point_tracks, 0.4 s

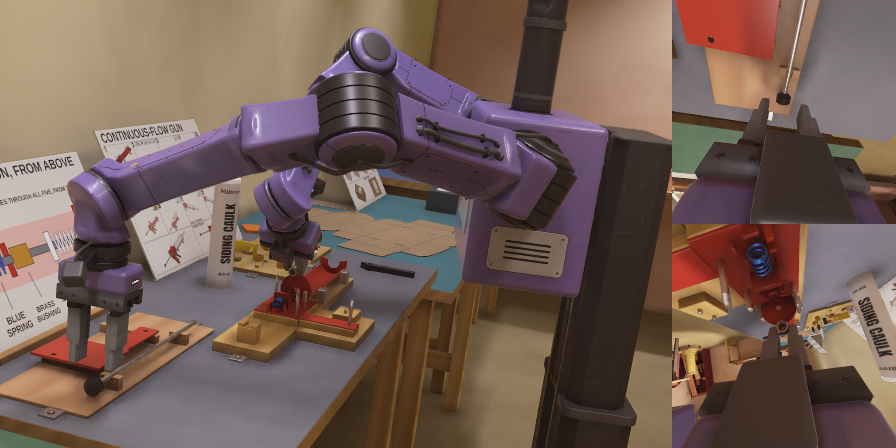R -71 70 1524, 5 53 85, -94 -27 23, 15. L -308 168 1103, -12 97 21, 95 17 -25, 41. Base. Camera 492, 12 -97 -21
0: (287.9, 226.7, 1.422)
1: (304.0, 265.1, 1.520)
2: (285.6, 259.6, 1.528)
10: (100.5, 264.0, 1.078)
11: (116.3, 358.9, 1.095)
12: (74.2, 348.9, 1.111)
base: (0.000, 0.000, 0.000)

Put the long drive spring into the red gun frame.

0: (286.9, 242.5, 1.431)
1: (301.5, 280.8, 1.527)
2: (285.3, 275.9, 1.535)
10: (100.5, 264.0, 1.078)
11: (116.3, 358.8, 1.096)
12: (74.2, 348.9, 1.111)
